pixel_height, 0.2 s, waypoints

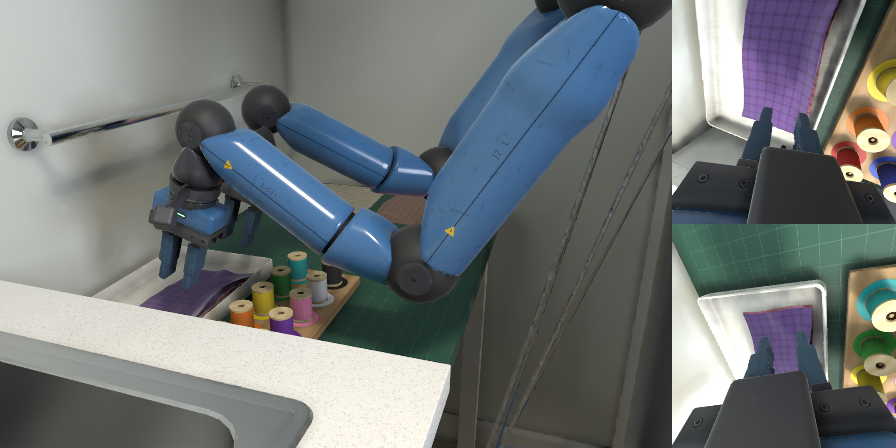R -177 344 897, -30 95 11, 89 32 -33, 29. L -236 344 743, -30 95 11, 89 32 -34, 28. Base. Camera 437, -1 35 94, 100 3 0

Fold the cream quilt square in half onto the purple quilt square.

R237230095 L178269097500500499500 B500500500
